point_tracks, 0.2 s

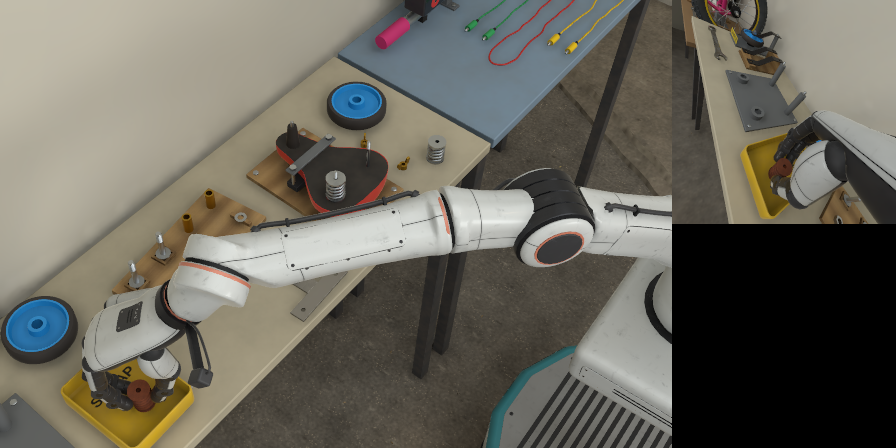R -272 234 1222, 1 63 78, -100 0 1, 23, tips 21 43 176, 34 86 178, 9 88 178, -15 61 79, -31 59 72. Base. Camera 1146, 0 -62 -78
0: (122.3, 346.6, 1.129)
1: (154.5, 391.5, 1.222)
2: (123.8, 391.7, 1.222)
3: (0.021, 0.043, 0.176)
4: (0.034, 0.086, 0.178)
5: (0.009, 0.088, 0.178)
6: (-0.015, 0.061, 0.079)
7: (-0.031, 0.059, 0.072)
base: (0.000, 0.000, 0.000)

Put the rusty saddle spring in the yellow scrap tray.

0: (123.4, 350.5, 1.136)
1: (149.8, 394.9, 1.229)
2: (129.9, 395.0, 1.230)
3: (0.021, 0.059, 0.172)
4: (0.033, 0.080, 0.176)
5: (0.009, 0.078, 0.174)
7: (-0.030, 0.059, 0.073)
